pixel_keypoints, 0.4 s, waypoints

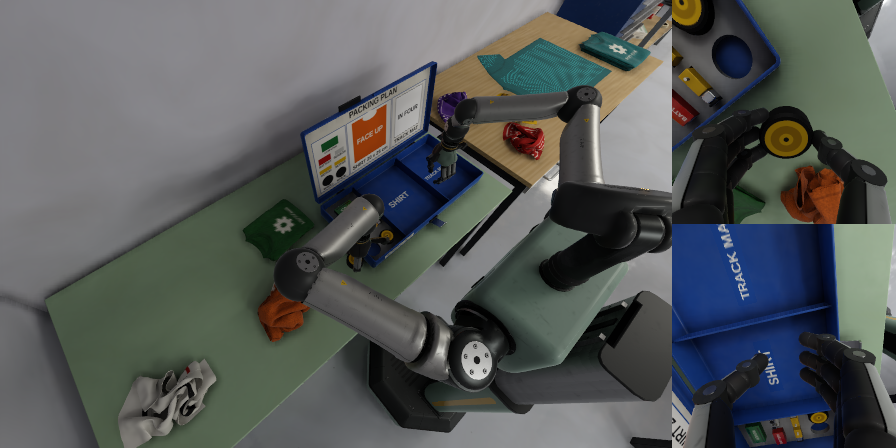R 394 -197 1192, -2 53 85, 53 73 -44, 34, tips 0 -27 145, 23 25 147, 0 25 147, -23 25 147. L 66 117 1035, -3 53 85, -1 85 -53, 55, tips 0 39 145, 23 -25 147, 0 -33 146, -23 -25 146. Base. Camera 1053, 3 -52 -85

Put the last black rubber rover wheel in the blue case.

R608391501595418499602430503t500500500i500500500m500499500r500499500 L542494554538531553536510544t500486498i500507498m500506499r500507498 B500500500
